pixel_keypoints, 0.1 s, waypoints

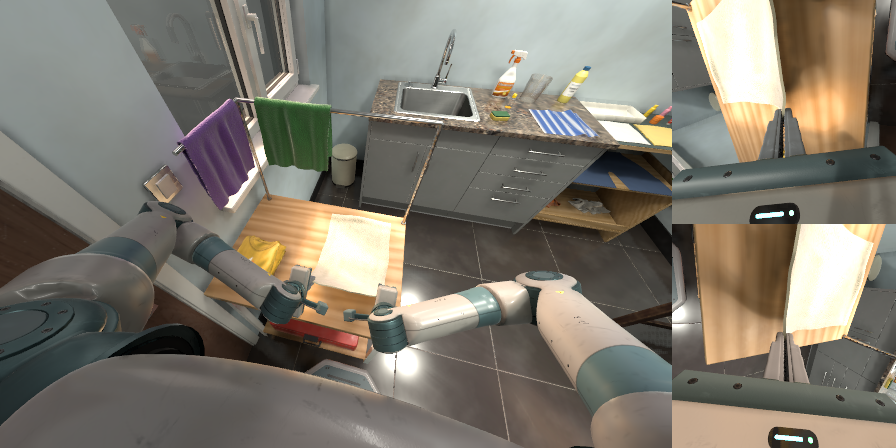R 143 235 719, 14 6 99, 19 -98 3, 3. L -85 189 755, 14 5 99, -20 98 -2, 4. Base. Head 14 52. Camera 1620, 0 -61 -79

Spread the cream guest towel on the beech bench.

R539662527538641523539635523 L460630526470619522472605522 B500500500 E501500
